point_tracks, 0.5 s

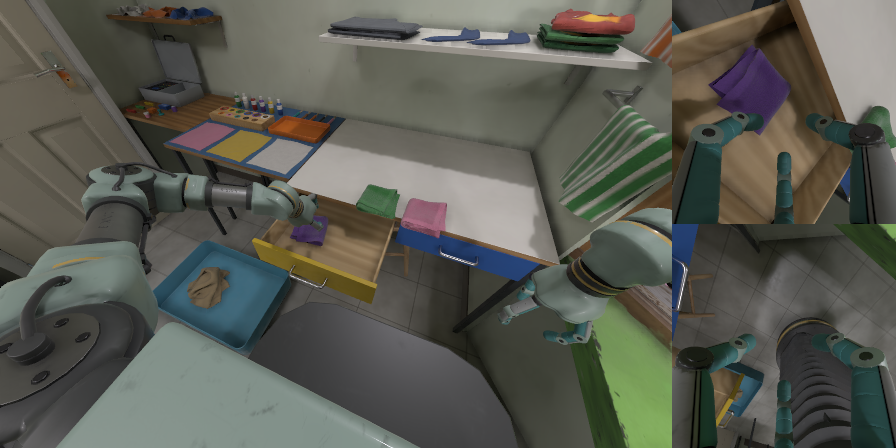R 384 185 452, 0 66 75, -38 69 -61, 72, tips 0 -44 146, 38 22 147, -38 22 147. L -81 -25 762, 23 13 96, 31 -95 5, 54, tips 0 36 145, 30 -17 145, -30 -17 145. Base. Head 22 48. Camera 1321, 0 -67 -75
0: (572.2, 288.0, 0.363)
1: (522.2, 294.4, 0.480)
2: (528.8, 337.4, 0.424)
3: (0.000, -0.044, 0.146)
4: (0.038, 0.022, 0.147)
5: (-0.038, 0.022, 0.147)
10: (297.5, 209.0, 0.646)
11: (314.7, 205.3, 0.764)
12: (307.9, 226.0, 0.760)
13: (0.000, 0.036, 0.145)
14: (0.030, -0.017, 0.145)
15: (-0.030, -0.017, 0.145)
base: (0.000, 0.000, 0.000)
head: (0.383, 0.837)

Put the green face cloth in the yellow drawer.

0: (572.2, 287.9, 0.363)
1: (522.2, 294.4, 0.481)
2: (528.9, 337.5, 0.424)
4: (0.038, 0.022, 0.146)
10: (323.7, 216.4, 0.634)
11: (338.6, 205.2, 0.746)
12: (331.7, 229.2, 0.753)
13: (0.000, 0.040, 0.146)
14: (0.035, -0.020, 0.147)
15: (-0.035, -0.020, 0.146)
base: (0.000, 0.000, 0.001)
head: (0.381, 0.838)
